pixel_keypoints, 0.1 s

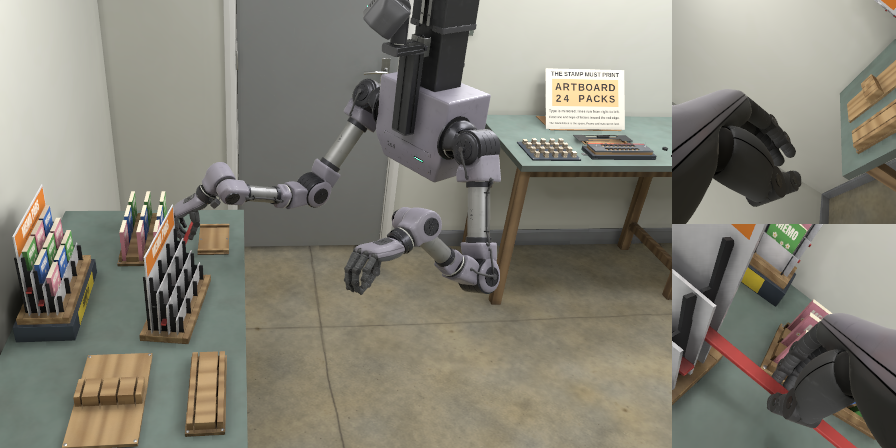R -461 36 2062, -8 88 47, -99 -3 -12, 10, tips 15 33 125, 21 58 126, 5 58 125, -11 55 122, -30 54 110. L 48 146 1552, -36 93 -5, 78 33 54, 14, tips 15 -32 124, 22 -62 125, 5 -61 125, -12 -62 122, -31 -63 110. Base. Camera 1189, 6 -87 -50

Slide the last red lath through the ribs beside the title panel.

R348468492352520492345520493t501513496i499493498m500499499r500497499l500500500 L538520500526595501513588499t500500500i500499500m500500500r500500500l500500500 B500500500
